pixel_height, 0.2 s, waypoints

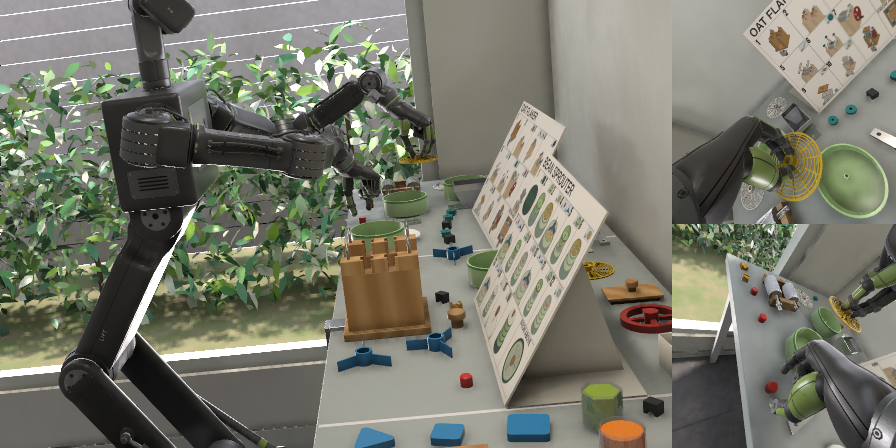R -3 542 2161, -1 100 0, 69 0 72, 23, tips 15 20 124, 16 73 125, 6 43 74, -10 40 66, -21 40 59. L 162 438 2256, -1 100 0, -97 -1 23, 10, tips 13 -32 124, 24 -58 125, 6 -56 125, -10 -43 56, -22 -42 51. Base. Camera 583, -3 26 97, 99 13 0

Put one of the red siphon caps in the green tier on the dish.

R361210033500500500496t500504500i500497500m500500500r500500500l500499500 L418152145500500500490t502486496i498508497m500505498r500500500l500500500 B500500500
